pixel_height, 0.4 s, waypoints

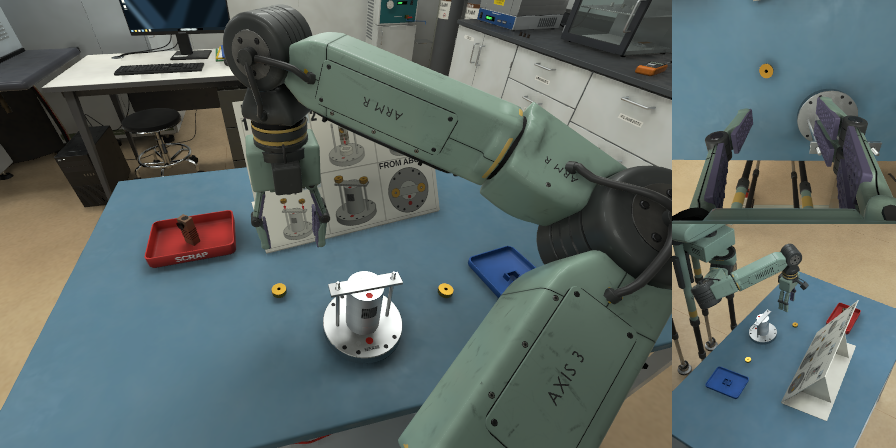R -65 322 362, 0 100 -1, 97 0 22, 66. Base. Head -9 40. Camera 489, 0 64 77, 100 0 0

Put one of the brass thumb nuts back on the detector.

R272249116501407500500 B500500500 E500500
